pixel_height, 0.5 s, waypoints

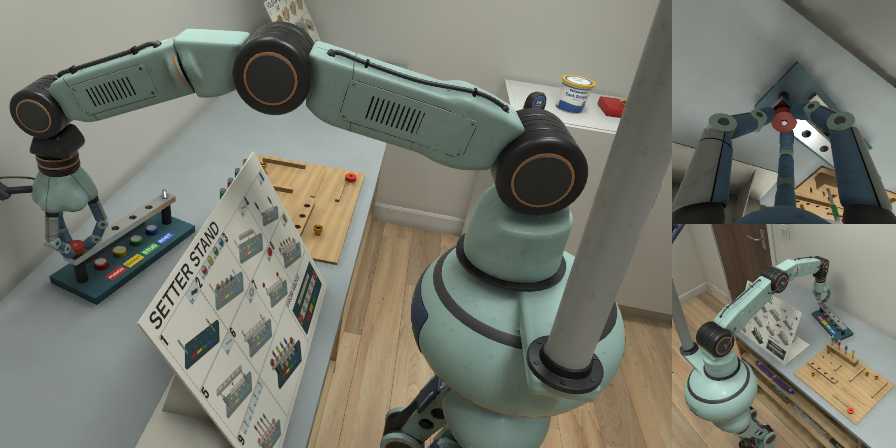R -387 591 753, -1 100 1, 20 -1 98, 22, tips 0 -20 146, 19 6 146, -13 12 146. Base. Camera 688, 6 56 83, 99 -10 0

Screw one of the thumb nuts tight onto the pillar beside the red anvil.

R075243099500505500485t501516492i471500486m515477486 B500500500
